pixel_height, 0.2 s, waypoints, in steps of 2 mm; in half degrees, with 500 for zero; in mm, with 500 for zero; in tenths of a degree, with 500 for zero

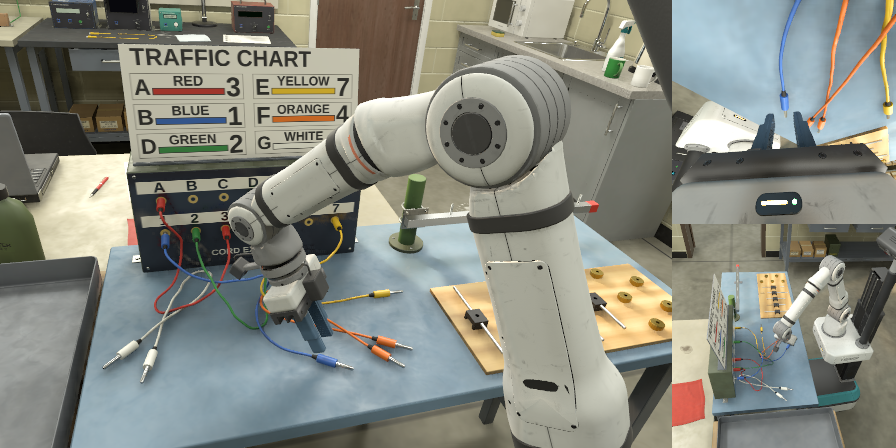R 18 547 555, 44 88 -14, 31 0 95, 27. Base. Camera 1464, 4 52 85, 100 -8 0

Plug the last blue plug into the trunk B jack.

R322346448500502501500 B500500500
